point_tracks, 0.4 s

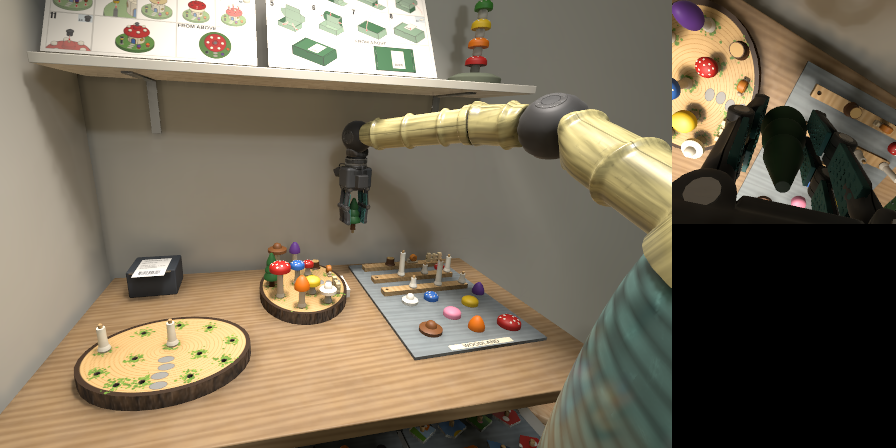R 52 -22 1043, -3 96 29, 91 -9 41, 42. Base. Camera 480, 4 -96 -29
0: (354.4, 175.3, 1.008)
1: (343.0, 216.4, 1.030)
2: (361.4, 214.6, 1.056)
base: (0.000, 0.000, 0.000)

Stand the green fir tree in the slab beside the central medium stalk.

0: (328.2, 176.2, 0.947)
1: (318.3, 219.7, 0.970)
2: (335.3, 218.2, 0.992)
